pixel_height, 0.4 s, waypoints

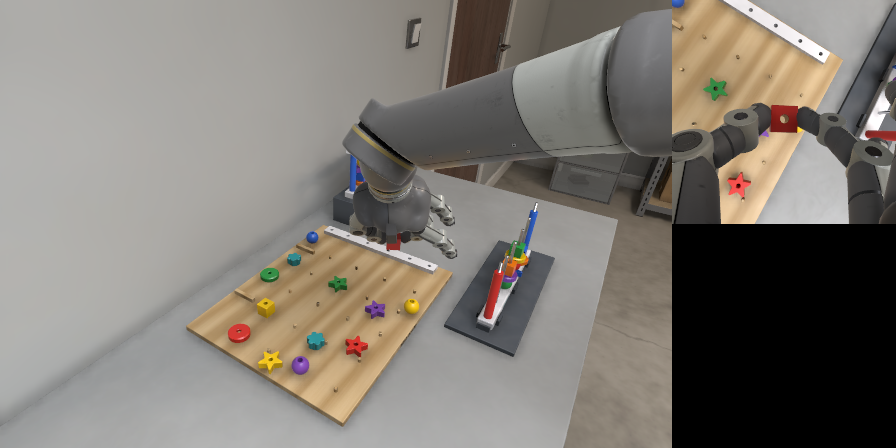R 104 408 634, 16 82 55, 99 -11 -12, 19, tips 0 -22 176, 30 95 176, 0 20 178, -30 95 176. Base. Camera 595, 0 52 85, 100 -1 0

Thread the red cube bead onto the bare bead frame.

R451230197501530499485t500510497i500501499m500485495r500500500 B500500500
